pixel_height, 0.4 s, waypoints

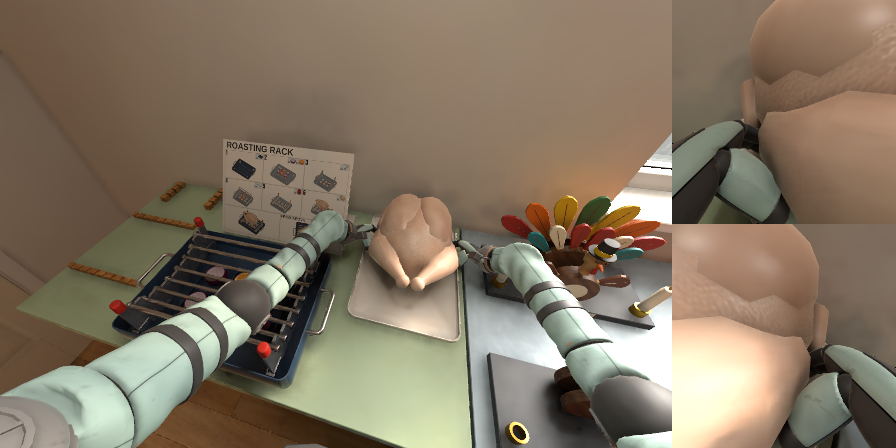R 278 587 463, -58 81 9, 17 1 99, 66, tips 19 2 104, 16 81 105, 2 80 105. L 105 588 515, 54 81 -24, -40 -1 -92, 65, tips 20 -2 105, 15 -81 105, 3 -80 105. Base. Head 16 37. Camera 626, -2 69 73, 100 3 0

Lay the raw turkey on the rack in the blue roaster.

R442254061501498500499t507502501i508497501m505504499 L380243061501501500501t505500499i510500501m502496500 B500500500
